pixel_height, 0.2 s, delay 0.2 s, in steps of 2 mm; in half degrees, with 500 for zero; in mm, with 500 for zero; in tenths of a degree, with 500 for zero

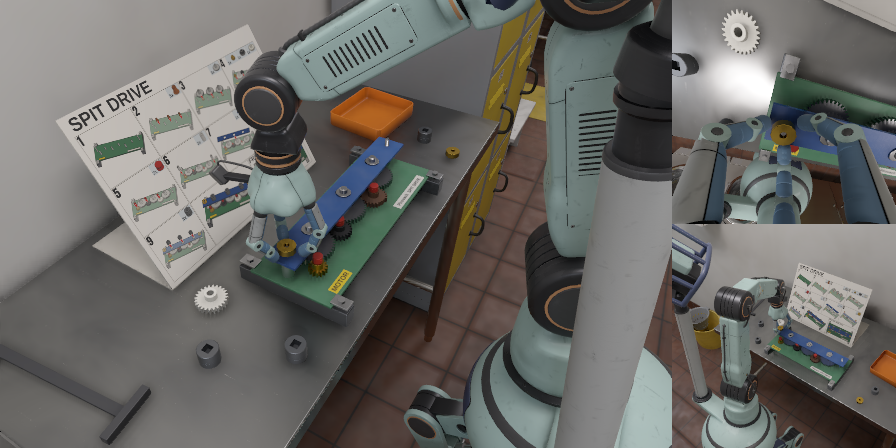R -68 541 556, 1 100 0, 69 -1 72, 35, tips 0 -25 146, 22 13 147, -22 13 147. Base. Camera 1499, 1 67 75, 100 -1 0

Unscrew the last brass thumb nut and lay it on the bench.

R285244479501561501476t500508500i493496500m507496500 B500500500
